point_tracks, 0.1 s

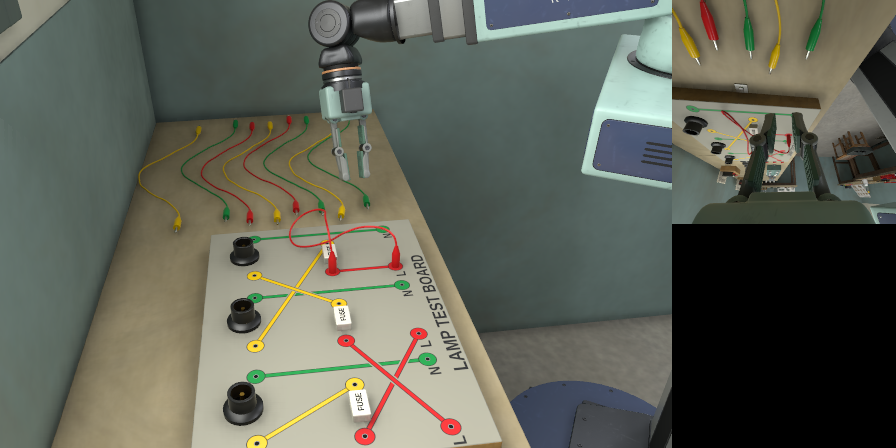R 29 -88 995, 13 98 15, 96 -16 23, 21. Base. Camera 528, -2 -85 -53
0: (343.4, 94.2, 0.977)
1: (340.9, 170.6, 0.990)
2: (364.7, 167.1, 0.999)
base: (0.000, 0.000, 0.000)

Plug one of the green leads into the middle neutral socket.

0: (349.5, 97.6, 1.086)
1: (347.9, 163.2, 1.061)
2: (370.8, 160.9, 1.067)
